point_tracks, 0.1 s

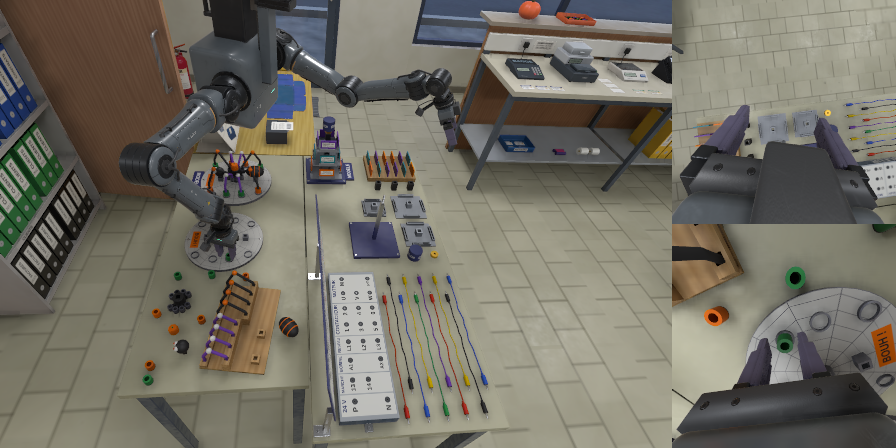R -404 110 1330, -9 68 73, -97 -24 11, 38. L 430 -334 1325, 42 66 62, -21 74 -64, 94. Base. Camera 1133, 8 -68 -73
0: (221.2, 231.1, 1.242)
1: (233.2, 254.6, 1.326)
2: (218.6, 250.8, 1.333)
10: (443.9, 104.4, 1.250)
11: (451.4, 141.7, 1.288)
12: (451.6, 123.9, 1.361)
base: (0.000, 0.000, 0.000)

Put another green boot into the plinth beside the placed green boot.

0: (215.9, 233.9, 1.212)
1: (228.0, 258.4, 1.293)
2: (213.0, 254.5, 1.299)
10: (443.9, 104.5, 1.250)
11: (451.4, 141.8, 1.288)
12: (451.6, 123.9, 1.361)
